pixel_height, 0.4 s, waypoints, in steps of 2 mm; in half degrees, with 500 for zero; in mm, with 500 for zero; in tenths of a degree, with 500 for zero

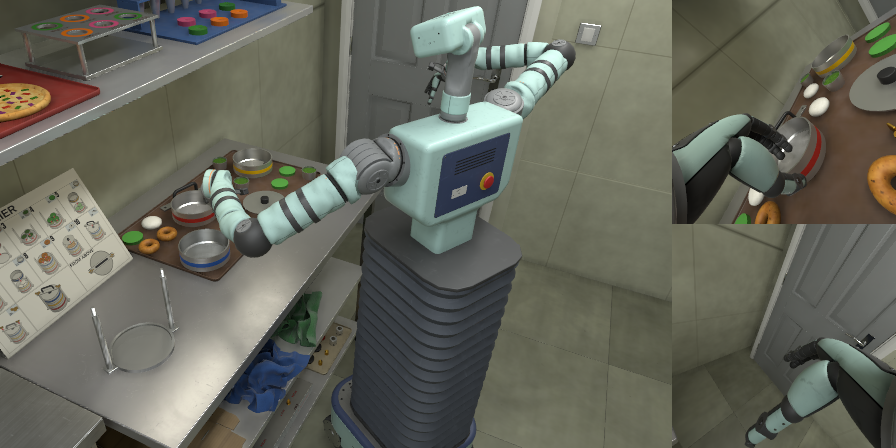R 350 715 1807, -34 94 2, 7 0 100, 81, tips 13 -10 103, 18 89 104, 3 90 105. L -339 918 1391, -10 97 21, 46 23 -86, 30, tips 13 -18 105, 18 -61 106, 3 -60 105. Base. Camera 1884, 2 57 82, 100 -4 0

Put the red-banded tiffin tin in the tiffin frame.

R428095584500500500500 L205197483500467500499t500500500i500500500m500500500 B500500500
